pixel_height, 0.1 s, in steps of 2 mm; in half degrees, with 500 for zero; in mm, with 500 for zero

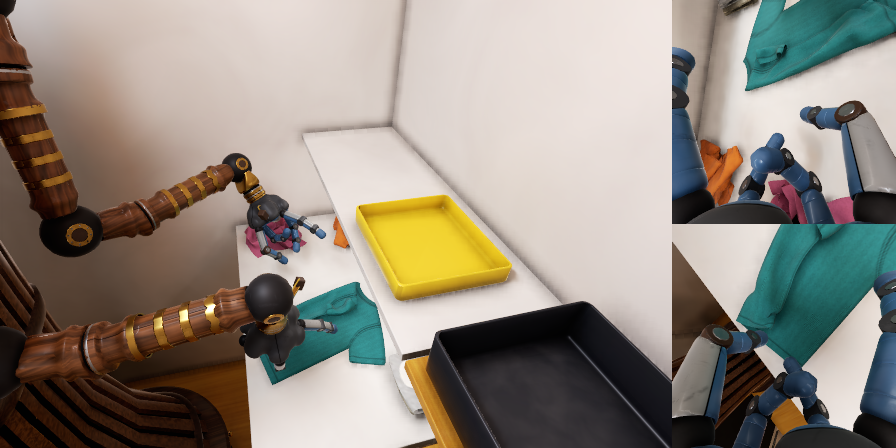R -121 743 524, -8 94 32, 33 33 -89, 37, tips 0 -45 179, 140 0 161, 0 12 179, 26 0 113. L -110 721 847, 54 78 -31, -49 0 -87, 38, tips 0 45 179, 139 0 161, 0 -13 179, 26 0 113. Camera 1615, 2 59 81, 100 -3 0

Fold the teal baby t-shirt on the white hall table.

R275352435500487494500t500500500i500500500m500499499r500500501 L294254446499497499499t500500500i500500499m500500500r500500500
